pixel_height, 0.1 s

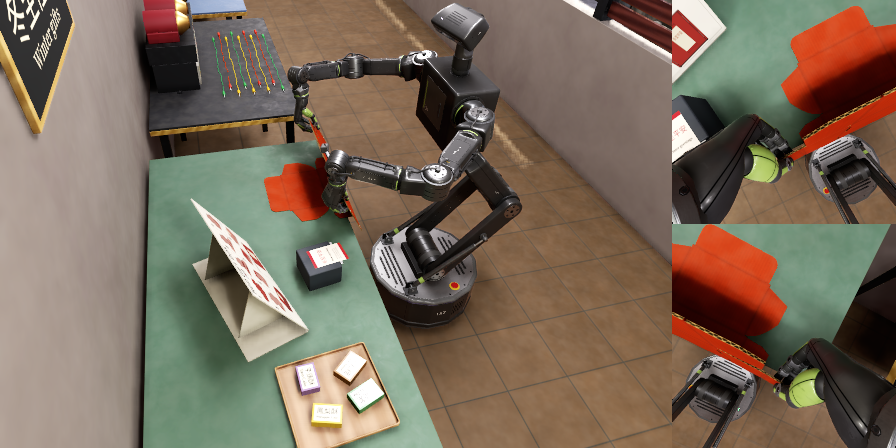R -53 1075 1711, 71 70 -7, -70 69 -18, 0, tips 15 37 125, 21 52 126, 4 53 125, -13 51 122, -28 49 109. L 61 1076 1271, 57 71 42, 71 -68 18, 0, tips 15 -40 124, 21 -55 125, 4 -57 124, -13 -56 122, -27 -53 109. Base. Camera 1198, 2 68 73, 100 -3 0

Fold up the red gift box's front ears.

R312131109505500481499t501513495i499494497m500498499r501497499l500500500 L341203106504500481499t500490496i500505498m500500500r500501500l500500500 B500500500
